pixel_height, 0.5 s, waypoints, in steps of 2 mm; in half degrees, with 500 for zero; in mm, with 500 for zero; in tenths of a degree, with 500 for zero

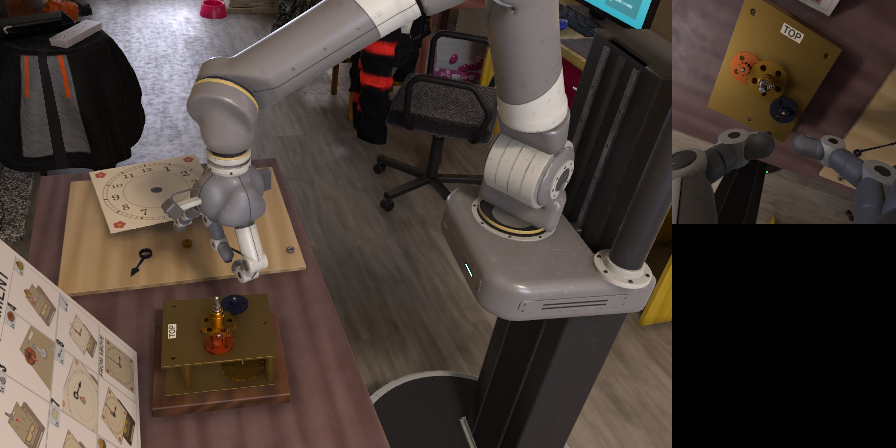R -113 640 752, 1 100 -2, -59 2 81, 16, tips 0 -21 158, 30 125 157, 0 19 160, -30 124 157. Base. Camera 1640, 4 59 81, 100 -7 0

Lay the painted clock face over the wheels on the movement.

R232262501500500500511t500491509i500495505m500510508r500495504 B500500500
